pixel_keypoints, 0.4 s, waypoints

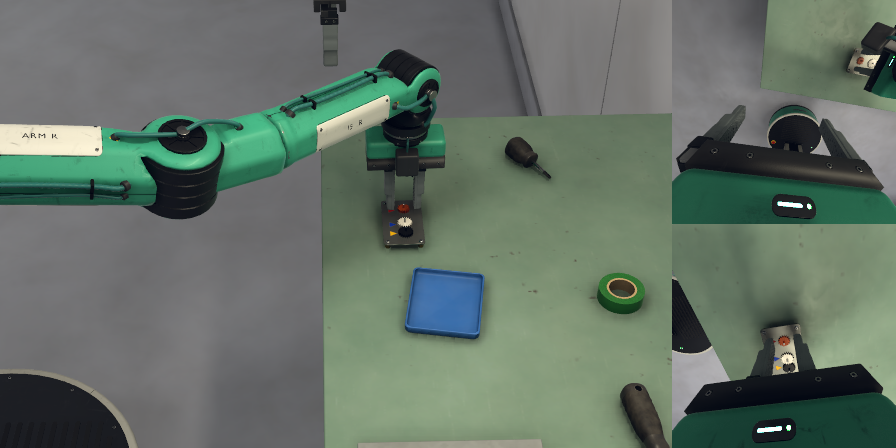R 101 -37 1666, 2 76 65, 100 -4 1, 28. L -9 -283 1692, 1 76 65, 2 65 -76, 110. Camera 1935, -1 -76 -65

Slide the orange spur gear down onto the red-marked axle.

R568304472550409473583407473 L492125500494254500493187500
